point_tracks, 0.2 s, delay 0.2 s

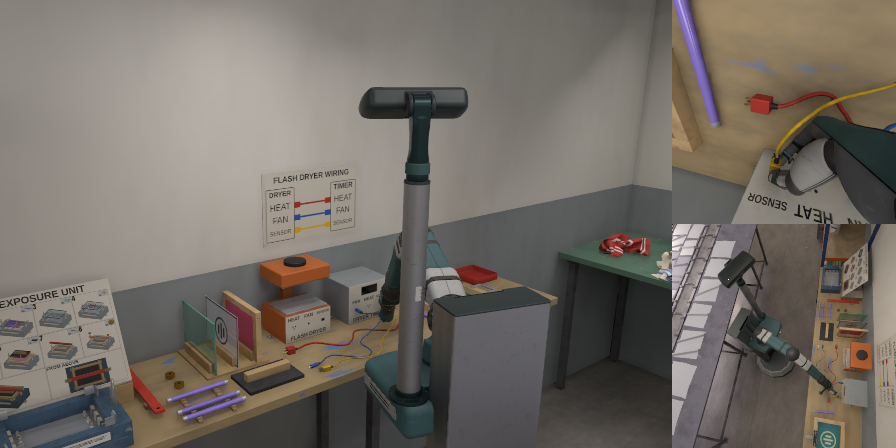R 183 304 2290, -6 -16 99, -11 98 15, 2, tips 16 35 124, 16 60 125, 7 45 63. Base. Camera 936, 1 -97 -26
0: (388.5, 314.1, 2.171)
1: (384.3, 301.5, 2.288)
2: (383.5, 307.2, 2.291)
3: (0.016, 0.035, 0.124)
4: (0.016, 0.060, 0.125)
5: (0.007, 0.045, 0.063)
base: (0.000, 0.000, 0.000)

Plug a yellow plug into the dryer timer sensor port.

0: (387.7, 312.6, 2.178)
1: (383.2, 300.3, 2.295)
2: (382.5, 305.6, 2.298)
3: (0.019, 0.067, 0.110)
4: (0.022, 0.028, 0.110)
5: (0.007, 0.045, 0.064)
